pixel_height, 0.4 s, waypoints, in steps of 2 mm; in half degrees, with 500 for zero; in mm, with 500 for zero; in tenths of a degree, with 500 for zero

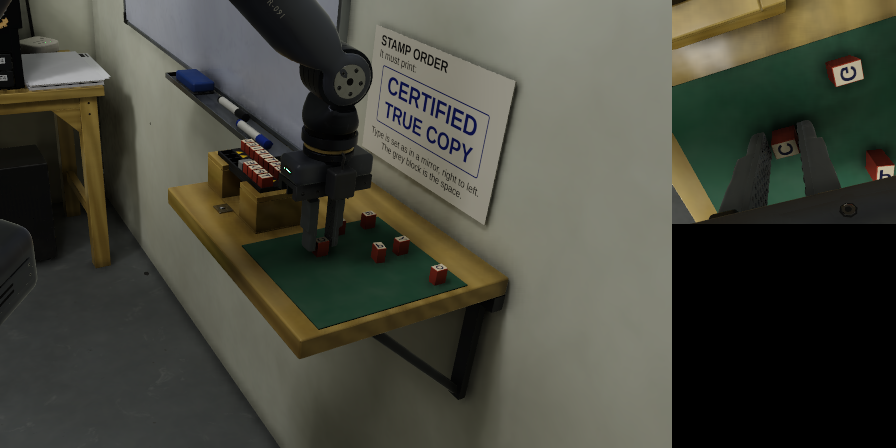R 20 449 807, 0 100 0, 85 0 53, 23. Base. Camera 1304, 4 47 88, 100 -9 0

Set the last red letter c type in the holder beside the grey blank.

R319237428500500500477 B500500500
